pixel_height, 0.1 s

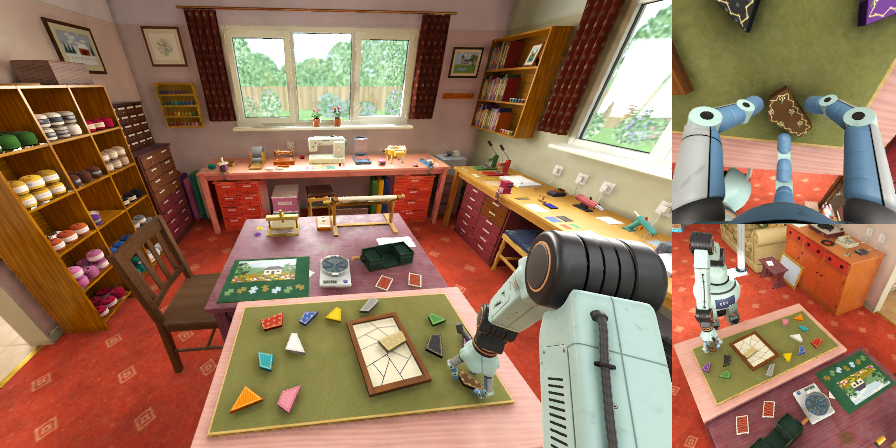R 393 760 405, 0 100 0, 96 0 -29, 52, tips 0 -34 147, 29 17 146, -29 17 146. Base. Head -6 30. Camera 794, 0 50 87, 100 0 0

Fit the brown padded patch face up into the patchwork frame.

R468378032500500500501t500500500i500500500m500500500
